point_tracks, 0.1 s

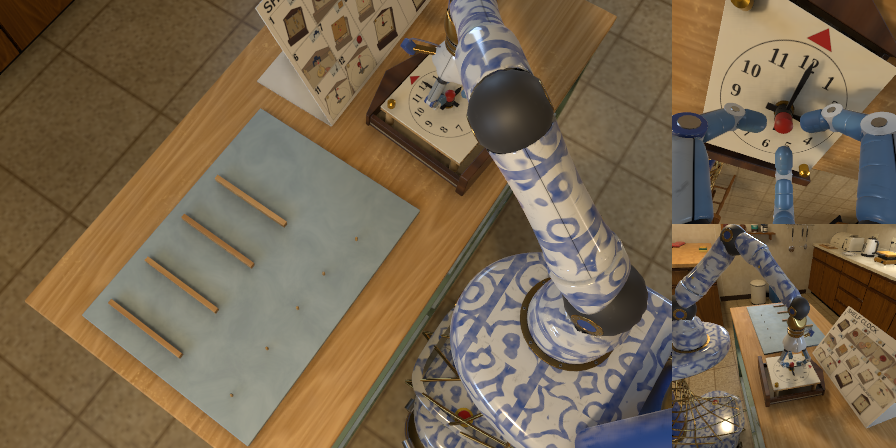R 216 -246 1267, 3 36 93, 71 -67 23, 36, tips 0 -26 132, 22 12 132, -23 13 132. Base. Camera 1213, -3 -36 -93
0: (459.2, 54.0, 1.155)
1: (440.0, 101.1, 1.260)
2: (459.9, 82.5, 1.273)
3: (0.000, -0.026, 0.132)
4: (0.022, 0.012, 0.132)
5: (-0.023, 0.013, 0.132)
base: (0.000, 0.000, 0.000)

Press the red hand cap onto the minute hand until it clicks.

0: (461.3, 47.6, 1.121)
1: (437.2, 100.6, 1.224)
2: (466.1, 73.6, 1.242)
3: (0.000, -0.038, 0.139)
4: (0.033, 0.019, 0.139)
5: (-0.033, 0.019, 0.139)
